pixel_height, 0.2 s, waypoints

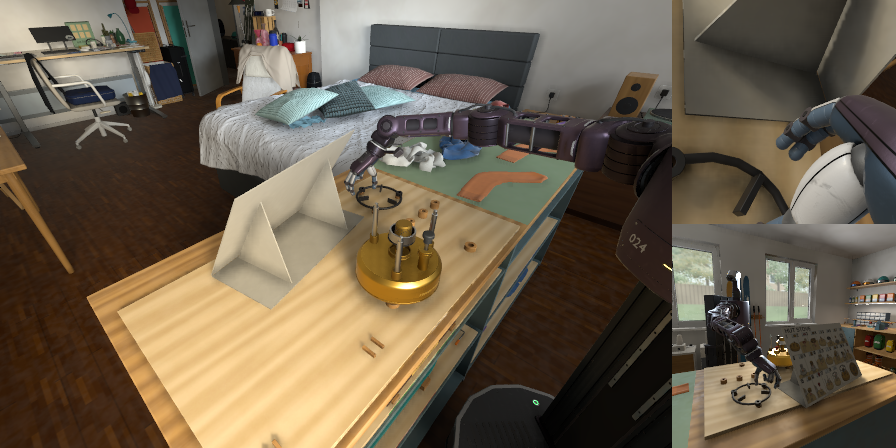R 80 508 913, 8 100 2, -96 9 -28, 59, tips 13 3 104, 20 75 105, 5 75 105, -8 33 56, -18 33 49. Base. Camera 573, -1 58 82, 100 1 0

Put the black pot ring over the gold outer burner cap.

R362191054500500500489t500511500i500494500m500496500r500500499l500500499 B500500500
